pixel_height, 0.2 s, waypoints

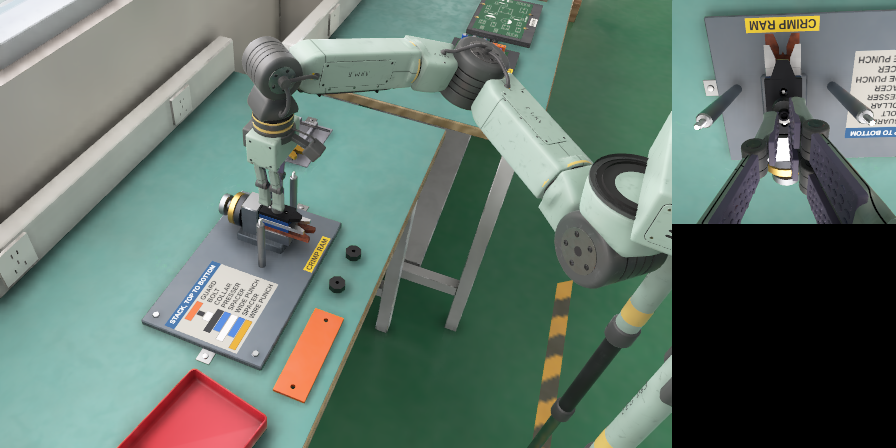R -63 684 736, 0 100 0, -40 0 -92, 8. Base. Camera 806, 4 71 70, 100 -6 0

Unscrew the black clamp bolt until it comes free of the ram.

R273196122500438500499 B500500500
